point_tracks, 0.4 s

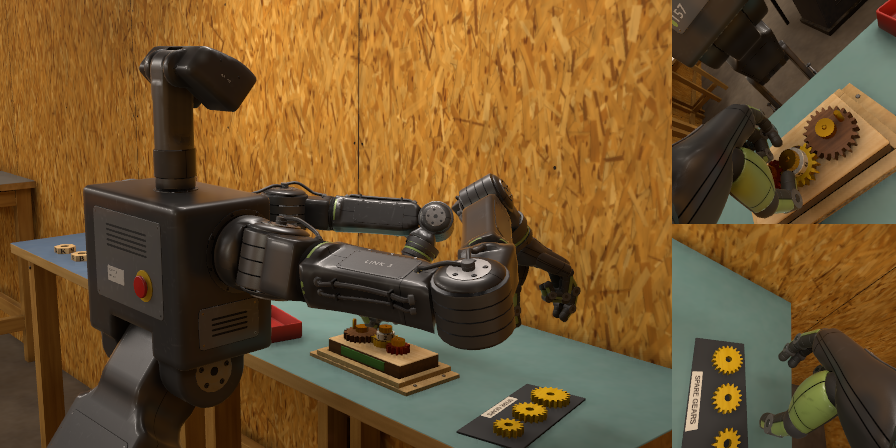R 317 143 1374, 4 98 21, 93 -11 36, 67, tips 15 6 124, 24 88 125, 6 88 125, -10 40 66, -21 39 59. L 95 196 1651, 1 98 19, 84 -11 53, 19, tips 17 -23 107, 17 -70 108, 6 -43 74, -10 -40 66, -21 -39 60. Base. Camera 1453, 0 -98 -20
0: (538.7, 239.6, 1.349)
1: (514.2, 318.4, 1.359)
2: (560.9, 310.1, 1.390)
3: (0.015, 0.006, 0.124)
4: (0.024, 0.088, 0.125)
5: (0.006, 0.088, 0.125)
6: (-0.010, 0.040, 0.066)
7: (-0.021, 0.039, 0.059)
10: (386.0, 265.0, 1.629)
11: (394.0, 325.4, 1.661)
12: (377.4, 328.9, 1.641)
13: (0.017, -0.023, 0.107)
14: (0.017, -0.070, 0.108)
15: (0.006, -0.043, 0.074)
16: (-0.010, -0.040, 0.066)
17: (-0.021, -0.039, 0.060)
base: (0.000, 0.000, 0.000)

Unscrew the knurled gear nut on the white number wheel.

0: (538.4, 240.0, 1.350)
1: (513.9, 318.7, 1.359)
2: (560.4, 310.5, 1.390)
10: (385.8, 270.6, 1.630)
11: (394.4, 331.3, 1.661)
12: (376.2, 334.1, 1.644)
14: (0.016, -0.070, 0.108)
15: (0.006, -0.044, 0.074)
